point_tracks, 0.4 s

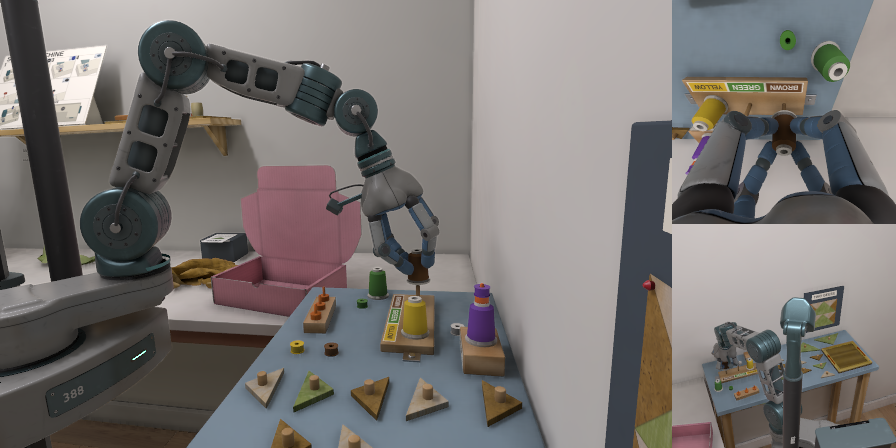R 136 58 744, 40 91 10, 78 -39 49, 28, tips 0 -24 157, 25 0 157, 0 24 157, -24 0 157. Base. Camera 301, -5 -98 -20
0: (387.9, 192.3, 0.733)
1: (405.3, 263.8, 0.733)
2: (425.1, 251.6, 0.756)
3: (0.000, -0.024, 0.157)
4: (0.025, 0.000, 0.157)
5: (0.000, 0.024, 0.157)
6: (-0.024, 0.000, 0.157)
base: (0.000, 0.000, 0.000)

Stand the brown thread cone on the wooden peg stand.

0: (390.9, 197.2, 0.733)
1: (408.8, 267.3, 0.737)
2: (422.5, 259.4, 0.753)
3: (0.000, -0.017, 0.155)
4: (0.015, -0.001, 0.153)
5: (0.000, 0.016, 0.154)
6: (-0.016, -0.001, 0.154)
